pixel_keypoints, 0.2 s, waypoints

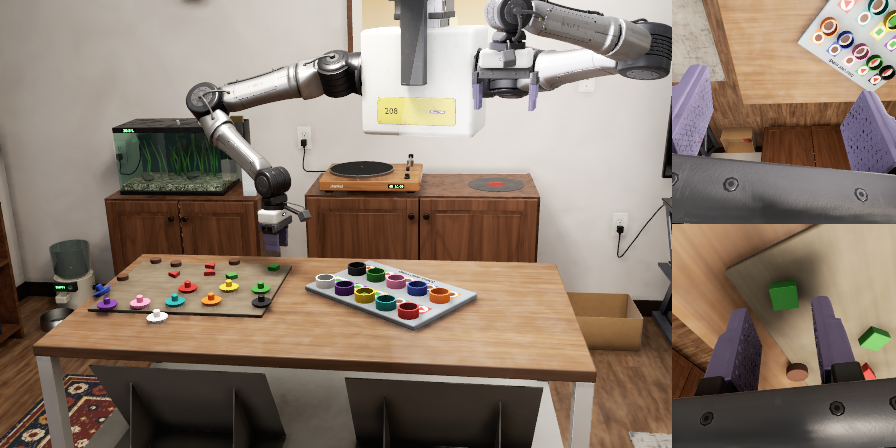R -159 55 1916, 4 95 30, -40 29 -87, 39. L 332 -238 1399, 3 95 30, -93 -8 36, 94. Base. Camera 705, -3 -95 -30

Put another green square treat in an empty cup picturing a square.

R437472504445531504434541504 L669225500 B500500500
